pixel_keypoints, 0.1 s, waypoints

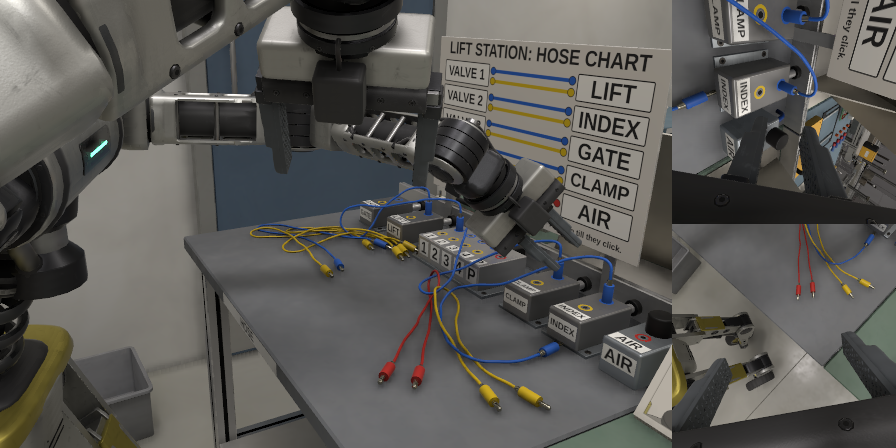R 12 -50 483, 4 63 77, 99 10 -13, 100. L 289 33 781, 73 56 39, 64 -76 -10, 30. Base. Camera 431, 0 -94 -33

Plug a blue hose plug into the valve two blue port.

R510206499 L669457479727517503713566476 B500500500
